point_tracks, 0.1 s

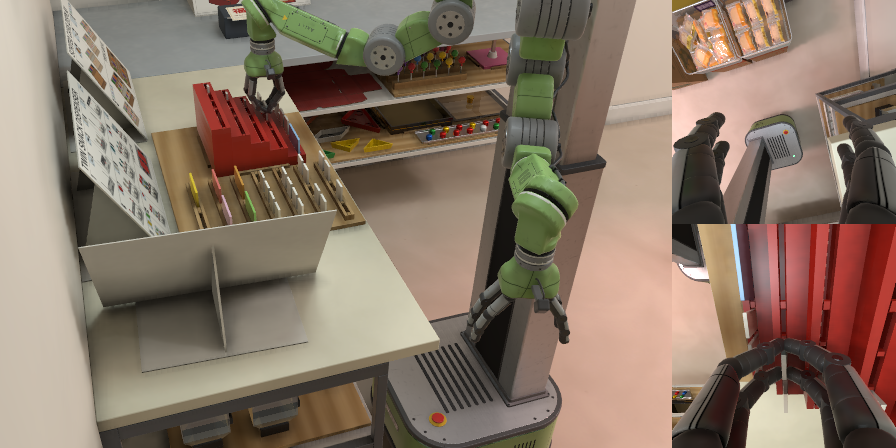R -179 -300 1929, -1 80 60, -95 18 -27, 0, tips 19 -5 146, 18 6 145, -18 8 146, -18 -8 146. L 306 176 1282, -2 80 59, -100 -2 -1, 126, tips 18 74 147, 18 -74 147, -18 -74 147, -18 74 147. Base. Camera 1872, 2 -80 -60
0: (262.2, 60.4, 1.858)
1: (268.1, 104.0, 1.932)
2: (260.4, 105.1, 1.927)
3: (0.019, -0.005, 0.146)
4: (0.018, 0.006, 0.145)
5: (-0.018, 0.008, 0.146)
6: (-0.018, -0.008, 0.146)
10: (528.9, 272.9, 1.211)
11: (473.5, 326.8, 1.282)
12: (560.2, 328.2, 1.283)
13: (0.018, 0.074, 0.147)
14: (0.018, -0.074, 0.147)
15: (-0.018, -0.074, 0.147)
16: (-0.018, 0.074, 0.147)
base: (0.000, 0.000, 0.000)

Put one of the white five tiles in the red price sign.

0: (262.4, 62.2, 1.860)
1: (268.2, 105.6, 1.935)
2: (260.5, 106.7, 1.929)
3: (0.019, 0.004, 0.141)
4: (0.018, -0.008, 0.138)
5: (-0.018, -0.007, 0.138)
6: (-0.018, 0.008, 0.138)
10: (529.0, 272.9, 1.211)
11: (473.6, 326.8, 1.282)
12: (560.3, 328.2, 1.283)
